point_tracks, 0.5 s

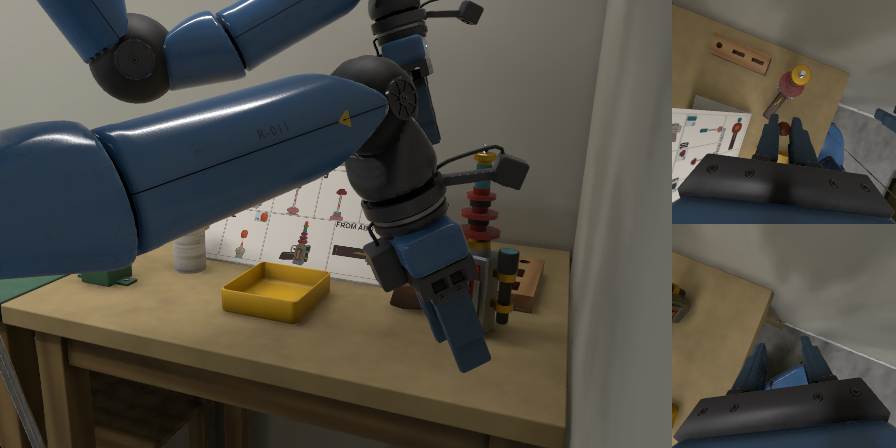R 109 102 542, 38 87 33, 20 27 -94, 46. L 118 -114 784, 28 94 20, -20 26 -94, 18. Base. Camera 356, 2 -96 -27
0: (412.2, 220.7, 0.503)
1: (443.6, 321.7, 0.574)
2: (472.4, 355.1, 0.511)
10: (402.9, 41.2, 0.760)
11: (425.6, 136.2, 0.767)
12: (427.4, 132.5, 0.802)
base: (0.000, 0.000, 0.000)

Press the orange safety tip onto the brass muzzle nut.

10: (451.6, 21.0, 0.728)
11: (475.3, 119.3, 0.744)
12: (474.4, 117.6, 0.763)
